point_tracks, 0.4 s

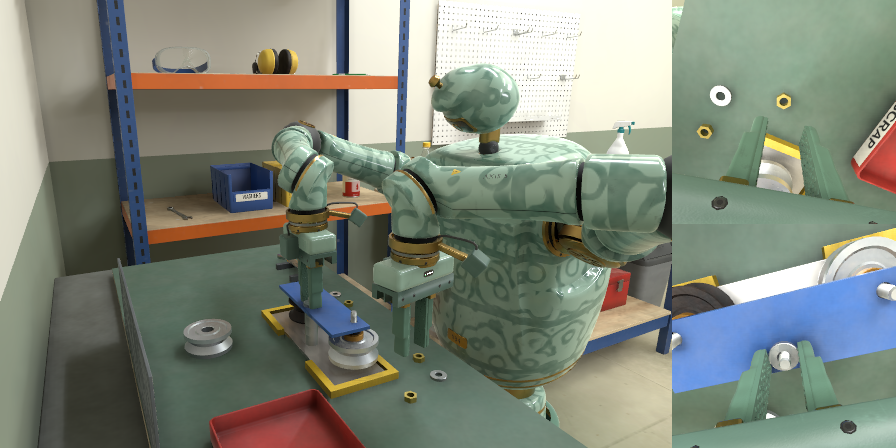R -42 123 837, 2 97 26, 45 22 -87, 25. L 104 162 687, 1 97 25, -77 17 -62, 29. Base. Camera 446, 0 -97 -26
0: (307.3, 227.4, 0.806)
1: (304.7, 291.8, 0.856)
2: (315.5, 301.0, 0.817)
10: (413.8, 257.8, 0.657)
11: (398.4, 346.2, 0.672)
12: (422.7, 335.1, 0.702)
base: (0.000, 0.000, 0.000)

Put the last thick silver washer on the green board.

0: (307.1, 214.6, 0.802)
1: (307.4, 282.3, 0.841)
2: (312.3, 286.3, 0.824)
10: (400.6, 247.1, 0.673)
11: (383.1, 334.5, 0.686)
12: (412.7, 322.6, 0.720)
